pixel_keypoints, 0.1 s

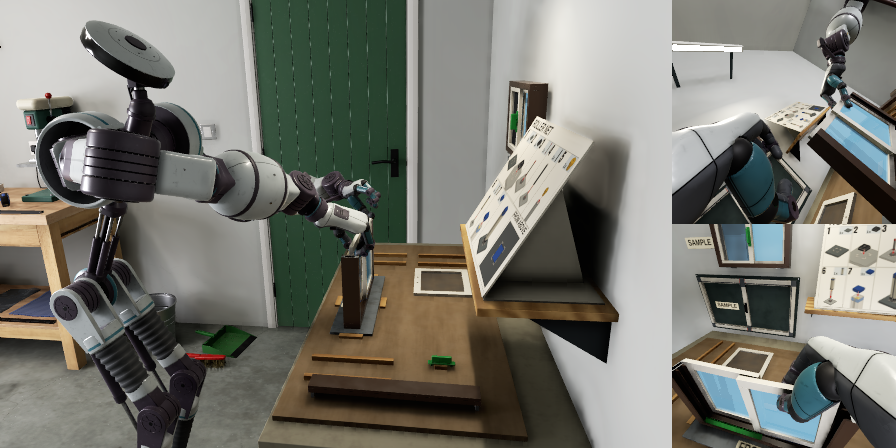R 52 62 1357, 16 69 71, 98 -1 -22, 0, tips 19 50 152, 26 67 154, 6 68 154. L 130 -38 1647, 60 70 -39, -13 56 82, 21, tips 24 -29 133, 25 -87 135, 9 -54 93. Base. Camera 653, -4 -96 -28

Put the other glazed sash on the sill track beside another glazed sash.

R511490495514535497521535497t506532485i503477489m501489495 L516444500538488502540474498t500501500i500500500m500500499 B500500500
